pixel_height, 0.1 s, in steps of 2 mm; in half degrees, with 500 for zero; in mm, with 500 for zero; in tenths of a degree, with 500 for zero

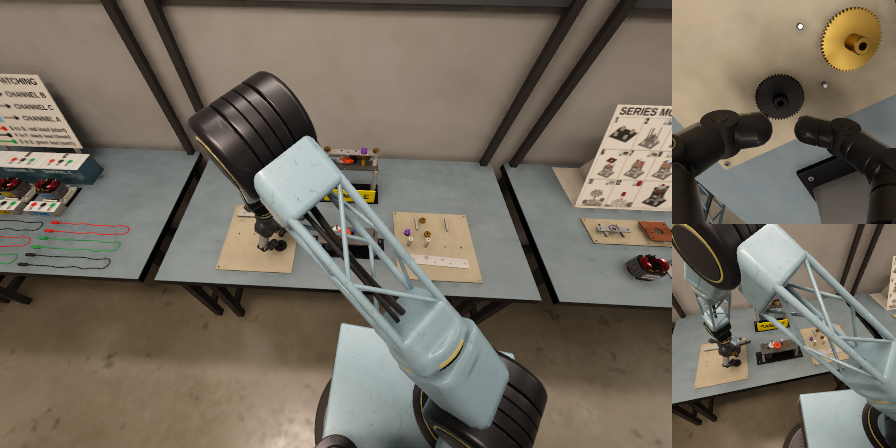R -211 871 535, 4 100 6, 55 -7 84, 16, tips 0 -21 158, 30 125 157, 0 18 160, -30 124 157. Base. Camera 1791, 0 82 57, 100 0 0

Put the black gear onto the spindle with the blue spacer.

R278239456500500500501t500499500i500500500m500500500r500499500
